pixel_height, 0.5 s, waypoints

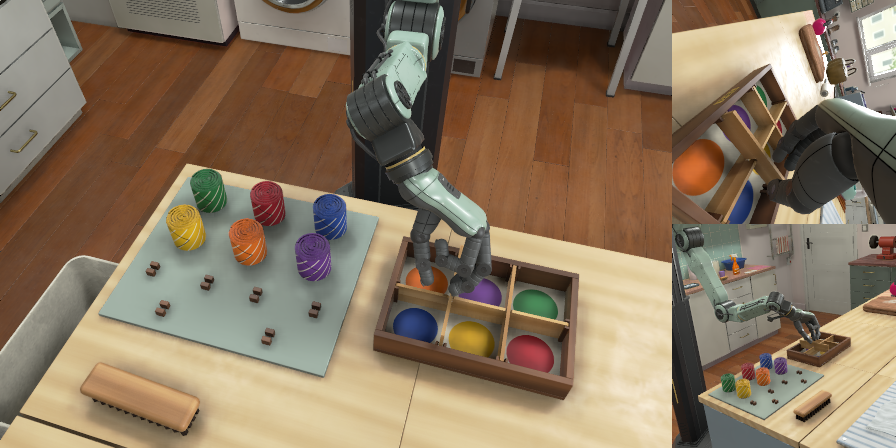R 133 703 491, -14 87 -48, 96 -1 -29, 22, tips 19 36 149, 30 77 150, 8 77 150, -14 48 79. Camera 801, -2 76 65, 100 3 0

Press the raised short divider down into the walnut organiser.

R439288070500501501499t500500500i499500500m500500500r500500500
